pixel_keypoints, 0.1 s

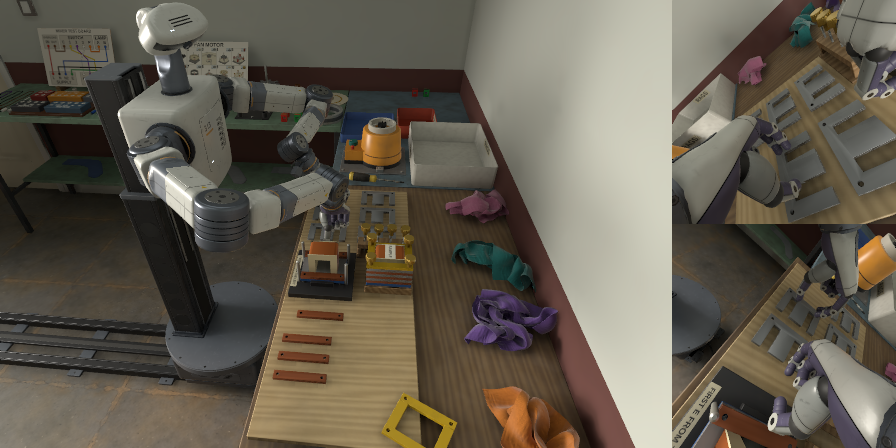R -20 41 1161, -1 92 39, 12 -38 92, 18, tips 16 23 106, 18 69 108, 6 44 74, -10 41 66, -21 39 59. L -14 -66 1319, 5 79 61, -100 2 6, 42, tips 15 -19 124, 24 -75 125, 6 -76 125, -10 -40 66, -21 -39 59. Base. Camera 807, -2 -79 -61

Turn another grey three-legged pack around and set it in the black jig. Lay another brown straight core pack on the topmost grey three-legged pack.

R490444450489511456491504451t501501500i500500500m500500500r500500500l500500500 L492419499483468500505468499t500500500i500500500m500500500r500500499l500500500 B500500500
